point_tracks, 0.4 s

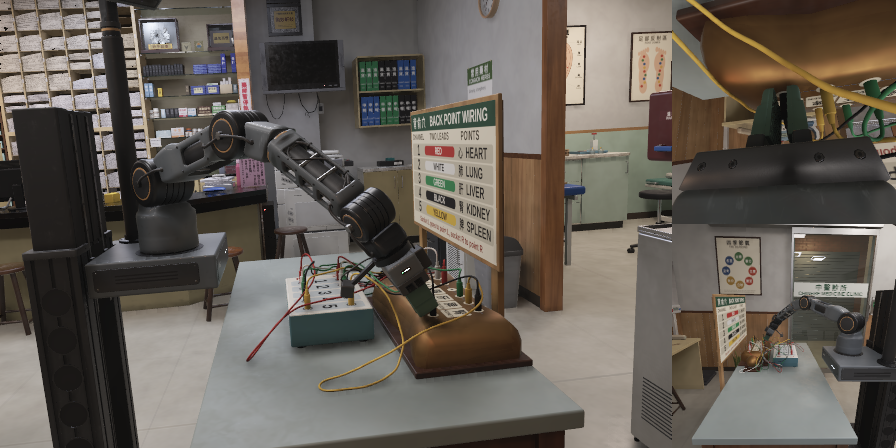R 153 139 902, 53 82 20, -13 -15 98, 11. Base. Camera 390, -6 -98 -16
0: (387.6, 246.7, 0.879)
1: (425.6, 305.5, 0.887)
2: (420.4, 300.1, 0.917)
base: (0.000, 0.000, 0.000)

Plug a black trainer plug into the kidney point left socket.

0: (387.3, 246.1, 0.879)
1: (426.1, 305.8, 0.882)
2: (419.0, 298.6, 0.923)
